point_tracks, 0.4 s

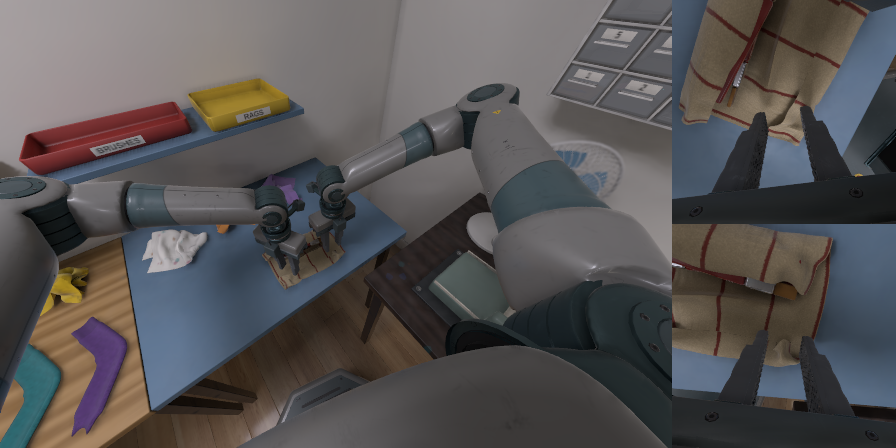R -13 66 736, -2 62 79, 82 -44 37, 35. L -141 131 677, 0 65 76, 91 32 -28, 37. Base. Head -23 49. Camera 650, 0 -65 -76
0: (331.5, 220.2, 0.642)
1: (324.1, 247.2, 0.726)
2: (338.0, 239.2, 0.746)
10: (280.9, 243.1, 0.586)
11: (296.2, 269.9, 0.669)
12: (280.3, 262.8, 0.685)
base: (0.000, 0.000, 0.000)
head: (-0.395, 0.858)

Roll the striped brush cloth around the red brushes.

0: (330.9, 221.0, 0.646)
1: (324.4, 248.1, 0.729)
2: (337.6, 240.6, 0.748)
10: (282.2, 244.6, 0.587)
11: (295.2, 272.9, 0.667)
12: (283.5, 262.5, 0.690)
